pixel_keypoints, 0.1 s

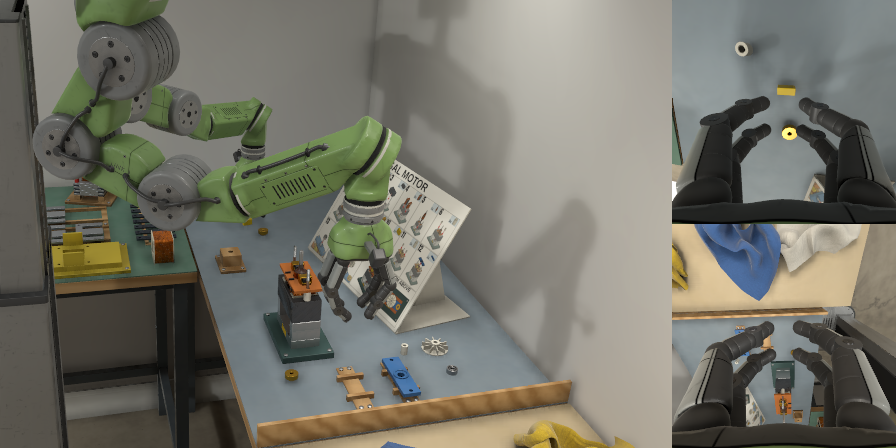R 28 125 1242, -7 91 42, -96 6 -29, 20, tips 18 -18 147, 18 18 146, -18 18 147, -18 -18 147. L -218 -34 2093, -7 91 41, 84 -17 52, 32, tips 18 24 147, 18 -24 147, -18 -23 147, -18 23 147. Base. Camera 1703, 7 -91 -42

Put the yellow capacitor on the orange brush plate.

R524515500531619500504622499t500500500i500500500m500500500r500500500 L415414502424477502405481503i500500500m500500500r500500500 B500500500
